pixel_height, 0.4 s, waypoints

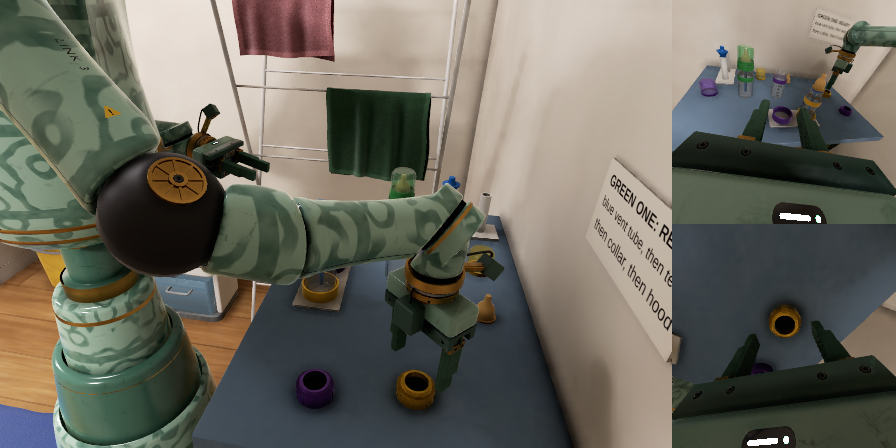R 120 437 417, -1 100 1, 57 1 -82, 74. L -157 330 825, 89 16 -42, -43 0 -90, 40. Base. Camera 502, 1 48 88, 100 -2 0

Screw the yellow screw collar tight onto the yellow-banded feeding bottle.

R415385016500500500500 L256169172500500500500 B500500500
